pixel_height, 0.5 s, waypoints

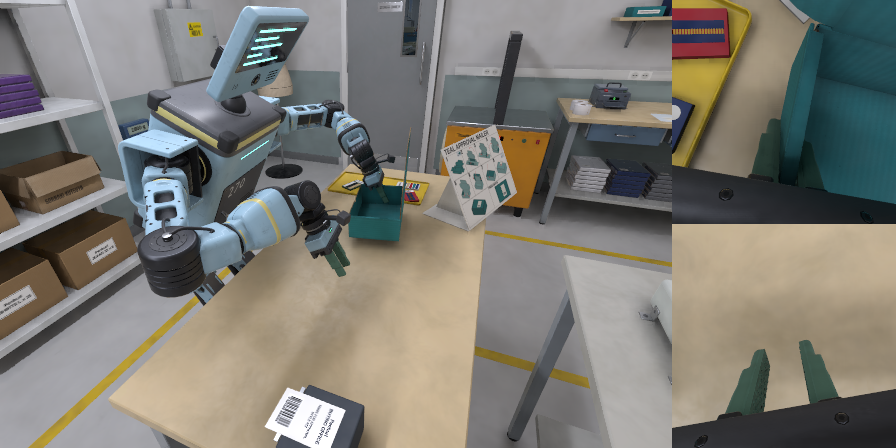R 5 535 689, 45 88 -12, -28 1 -96, 30. L 180 598 1190, 46 88 -11, -23 0 -97, 9. Base. Camera 650, -1 51 86, 100 2 0

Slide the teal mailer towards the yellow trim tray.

R342266114 L385204025499501500510 B500500500
